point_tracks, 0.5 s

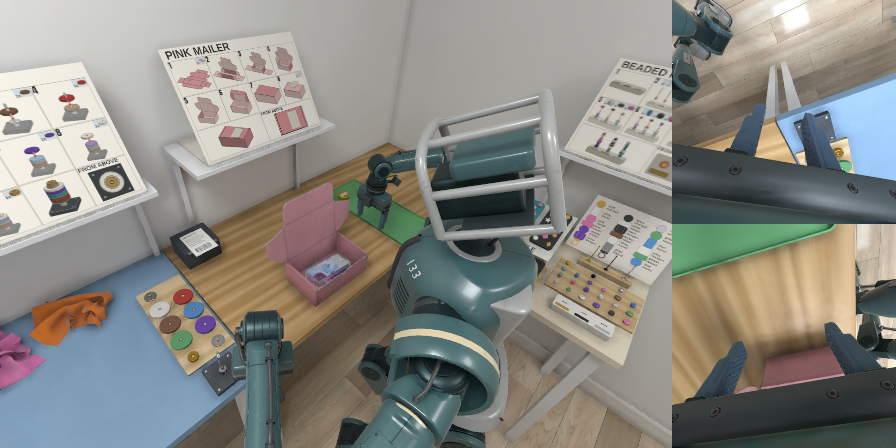R 120 -17 1174, -7 77 64, 69 50 -52, 87. L -152 330 711, -13 73 67, -98 3 -22, 40. Base. Camera 1663, 5 -76 -65
0: (374.5, 189.3, 1.097)
1: (358.4, 210.7, 1.202)
2: (381.5, 225.8, 1.146)
10: (262.0, 353.4, 0.631)
11: (247.9, 382.3, 0.704)
12: (277.3, 378.6, 0.718)
base: (0.000, 0.000, 0.000)

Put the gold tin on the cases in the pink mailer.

0: (362.5, 169.5, 1.221)
1: (350.3, 191.0, 1.323)
2: (367.9, 202.1, 1.275)
10: (261.9, 353.4, 0.631)
11: (247.8, 382.4, 0.704)
12: (277.2, 378.7, 0.718)
